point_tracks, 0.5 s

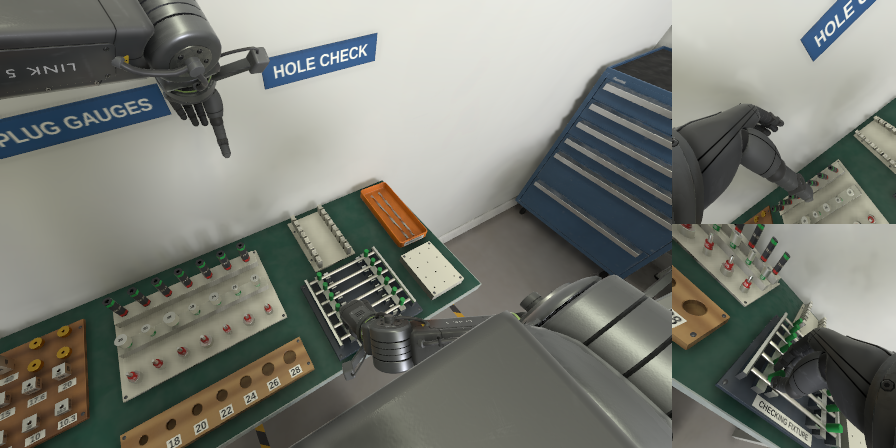R 35 233 665, 2 59 81, -50 -70 52, 5, tips 13 29 104, 18 47 105, 3 46 105, -8 34 55, -18 33 50. L -188 -143 468, 0 62 78, 48 69 -55, 81, tips 13 10 103, 18 -89 104, 3 -90 105, -11 -90 102, -24 -88 86. Base. Head -29 52. Camera 1557, 0 -62 -79
0: (351.7, 308.0, 0.568)
1: (353.5, 331.8, 0.659)
2: (347.6, 322.0, 0.672)
3: (0.013, 0.029, 0.104)
4: (0.018, 0.047, 0.105)
5: (0.003, 0.046, 0.105)
6: (-0.008, 0.034, 0.055)
7: (-0.018, 0.033, 0.050)
10: (186.1, 50.9, 0.374)
11: (224.7, 150.4, 0.440)
12: (208.2, 117.0, 0.495)
13: (0.013, 0.010, 0.103)
14: (0.018, -0.089, 0.104)
15: (0.003, -0.090, 0.105)
16: (-0.011, -0.090, 0.102)
17: (-0.024, -0.088, 0.086)
base: (0.000, 0.000, 0.000)
head: (-0.499, 0.901)

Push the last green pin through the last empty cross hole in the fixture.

0: (351.7, 308.3, 0.570)
1: (353.6, 332.2, 0.660)
2: (347.6, 322.2, 0.674)
4: (0.018, 0.048, 0.105)
5: (0.003, 0.047, 0.105)
7: (-0.018, 0.033, 0.049)
10: (186.2, 50.8, 0.374)
11: (224.8, 150.3, 0.441)
12: (208.2, 116.9, 0.496)
